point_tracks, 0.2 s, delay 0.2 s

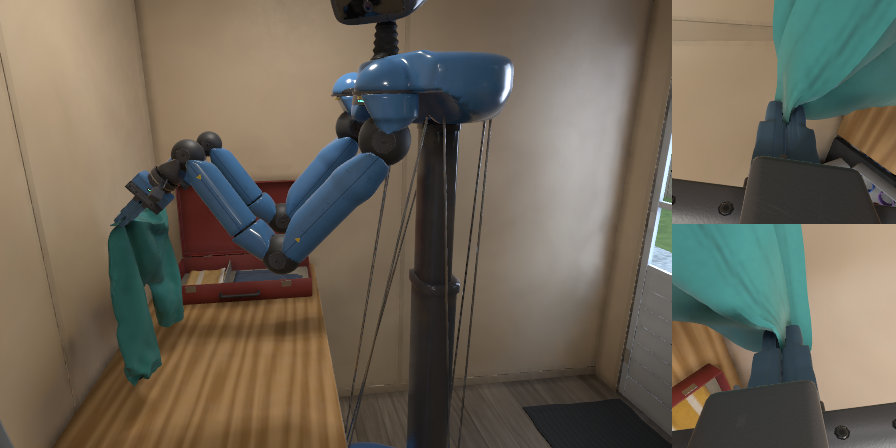R -546 -91 1353, -73 67 10, -67 -69 -27, 5. L -510 -10 1053, -73 67 11, 67 69 28, 5. Base. Camera 785, -2 -96 -27
0: (184.5, 166.4, 1.341)
1: (160.5, 196.1, 1.356)
2: (154.0, 190.4, 1.349)
10: (156.5, 184.6, 1.041)
11: (126.1, 222.3, 1.057)
12: (117.7, 215.2, 1.050)
base: (0.000, 0.000, 0.000)

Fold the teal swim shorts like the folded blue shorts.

0: (184.7, 166.3, 1.341)
1: (159.9, 195.4, 1.356)
2: (154.8, 190.7, 1.350)
10: (156.8, 184.4, 1.041)
11: (125.4, 221.4, 1.056)
12: (118.7, 215.6, 1.050)
